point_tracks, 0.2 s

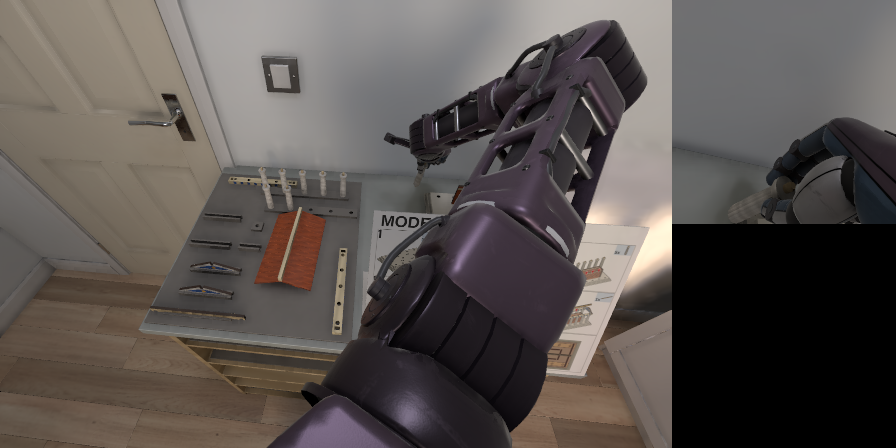R 223 -147 753, 2 52 85, 58 -70 41, 10, tips 13 29 104, 20 51 106, 6 52 105, -8 34 53, -18 33 48. Base. Head -56 50. Camera 615, 0 -64 -77
0: (434.4, 128.8, 0.651)
1: (419.3, 169.5, 0.747)
2: (424.6, 162.3, 0.759)
3: (0.013, 0.029, 0.104)
4: (0.020, 0.051, 0.106)
5: (0.006, 0.052, 0.105)
6: (-0.008, 0.034, 0.053)
7: (-0.018, 0.033, 0.048)
base: (0.000, 0.000, 0.000)
head: (-0.981, 0.877)

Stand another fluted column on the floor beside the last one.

0: (456.6, 128.4, 0.656)
1: (440.7, 168.7, 0.753)
2: (446.3, 162.9, 0.762)
3: (0.013, 0.031, 0.104)
4: (0.020, 0.050, 0.105)
5: (0.005, 0.051, 0.105)
7: (-0.018, 0.033, 0.049)
head: (-0.978, 0.876)
